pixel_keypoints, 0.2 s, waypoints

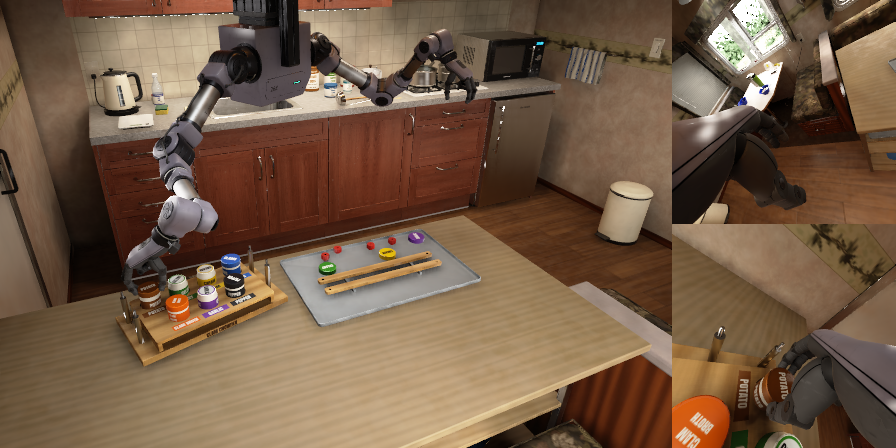R -474 161 1228, 0 88 48, -99 7 -14, 46, tips 15 17 124, 23 77 125, 5 78 125, -12 43 55, -28 41 51. L 463 -478 1845, 0 88 48, -82 -28 51, 66, tips 15 -6 125, 24 -88 125, 5 -87 126, -11 -40 66, -27 -38 59. Base. Camera 1673, 1 -88 -48

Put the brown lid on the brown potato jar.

R304534500323592499302595501t503529493i499485497m500484496r500499501l500500500 L624262500t500500500i500499500m500500499r500500499l500500500
